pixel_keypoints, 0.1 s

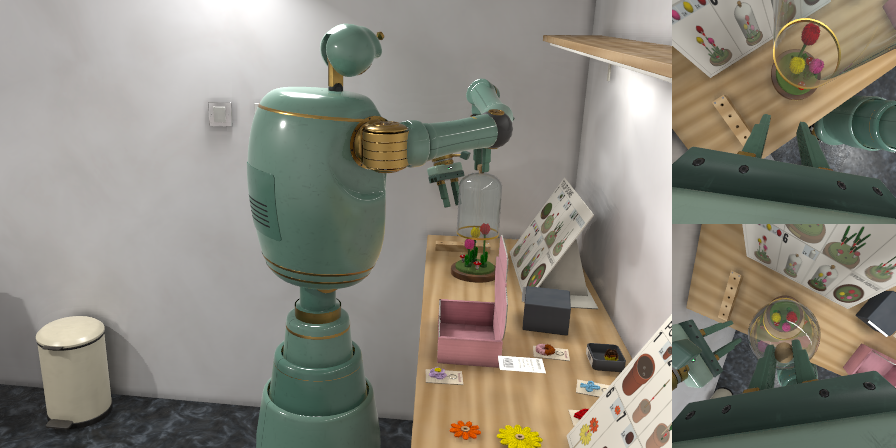R 425 -167 1990, 5 95 32, 50 25 -83, 23. L 366 -68 2148, 22 98 -3, -82 16 -55, 38. Base. Camera 765, 0 -95 -30

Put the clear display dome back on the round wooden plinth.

R643377506639435504647438508 L606411500608468500621464500 B500500500
